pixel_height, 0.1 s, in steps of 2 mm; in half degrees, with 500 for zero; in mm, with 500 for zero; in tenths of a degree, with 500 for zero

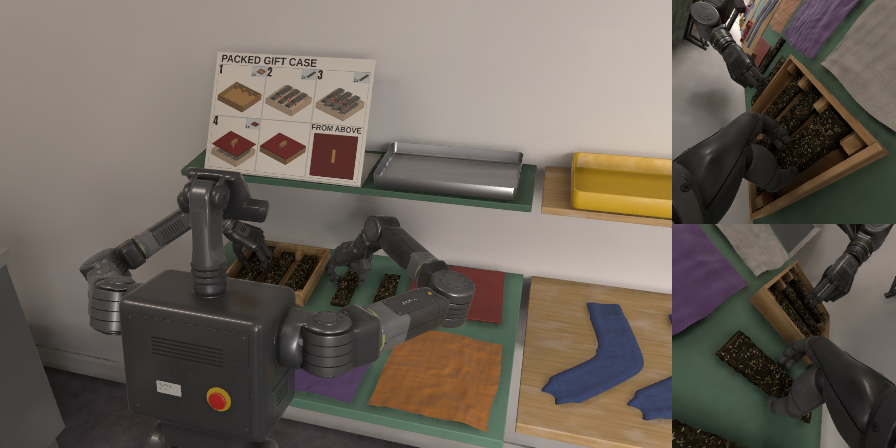R -14 1011 1438, 7 97 23, -96 0 29, 54, tips 15 12 125, 24 81 125, 6 81 126, -10 40 66, -22 39 59. L -275 993 1510, 7 97 24, -96 0 28, 35, tips 15 -21 125, 24 -72 125, 7 -71 125, -10 -42 57, -22 -41 52. Base. Camera 1788, -2 50 86, 100 5 0

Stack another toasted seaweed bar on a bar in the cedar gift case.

R347279389500500500490t500505500i500496500m500495500r500500500l500500500 L253262398t500501500i500499500m500499500r500501500l500500500
